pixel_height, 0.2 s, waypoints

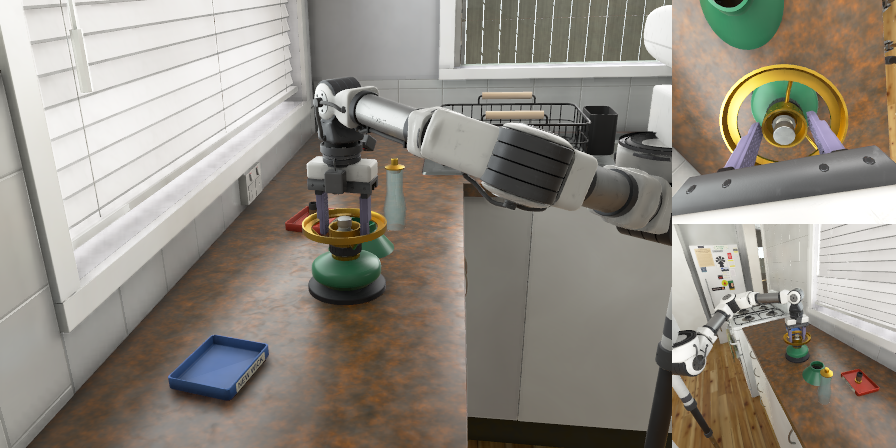R -2 400 1023, 0 100 0, 94 0 -34, 63. Base. Camera 513, -1 36 93, 100 4 0

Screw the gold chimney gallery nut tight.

R344227113500448500500 B500500500
